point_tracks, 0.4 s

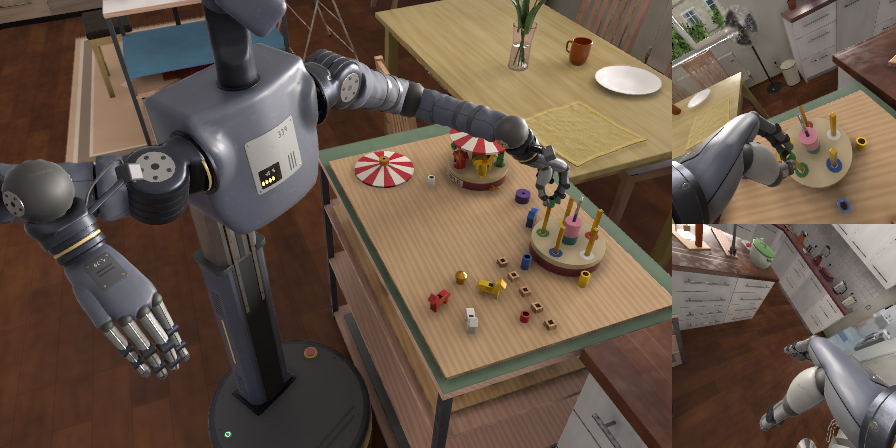R -241 141 720, 5 74 67, 76 40 -51, 96, tips 15 -12 123, 21 106 124, 4 106 125, -13 107 122, -28 104 102. L 521 -61 1337, 15 87 47, -92 30 -26, 13, tips 15 -31 124, 23 -58 125, 6 -59 125, -10 -42 56, -22 -41 51. Base. Camera 1903, -5 -74 -67
0: (121.1, 268.1, 0.640)
1: (124.4, 310.0, 0.750)
2: (177.3, 355.0, 0.691)
3: (0.015, -0.012, 0.123)
4: (0.021, 0.106, 0.124)
5: (0.004, 0.106, 0.125)
6: (-0.013, 0.107, 0.122)
7: (-0.028, 0.104, 0.102)
10: (552.3, 151.6, 1.281)
11: (545.2, 199.9, 1.333)
12: (556.5, 195.9, 1.341)
13: (0.015, -0.031, 0.124)
14: (0.023, -0.058, 0.125)
15: (0.006, -0.059, 0.125)
16: (-0.010, -0.042, 0.056)
17: (-0.022, -0.041, 0.051)
base: (0.000, 0.000, 0.000)

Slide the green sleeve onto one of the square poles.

0: (121.0, 268.2, 0.640)
1: (124.3, 310.1, 0.750)
2: (177.2, 355.0, 0.691)
10: (552.2, 156.1, 1.280)
11: (546.6, 201.9, 1.341)
12: (553.4, 199.3, 1.346)
13: (0.016, -0.041, 0.120)
14: (0.023, -0.053, 0.123)
15: (0.006, -0.054, 0.123)
16: (-0.011, -0.042, 0.056)
17: (-0.021, -0.041, 0.051)
